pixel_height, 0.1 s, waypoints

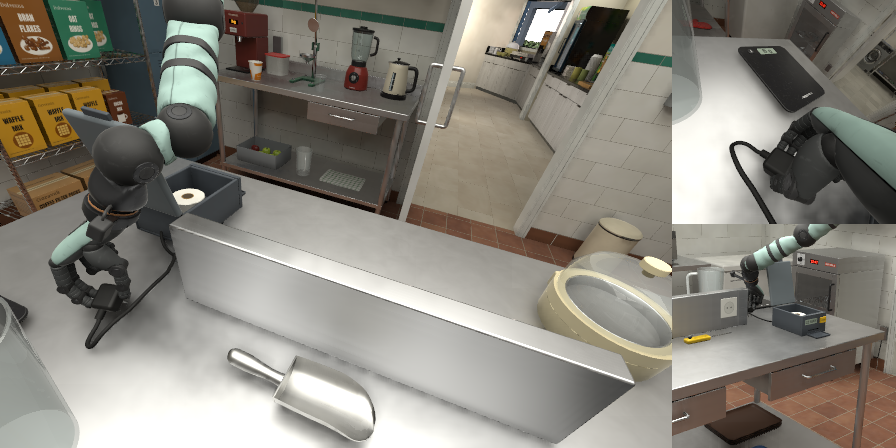R -314 406 327, 20 98 -9, -98 19 -9, 31, tips 12 22 124, 23 70 125, 5 67 126, -11 40 60, -27 38 55. Base. Camera 441, 7 57 82, 99 -12 0

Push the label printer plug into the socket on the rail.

R094283070502491502485t510550474i498474490m500470484r500501497l500501498 B500500500
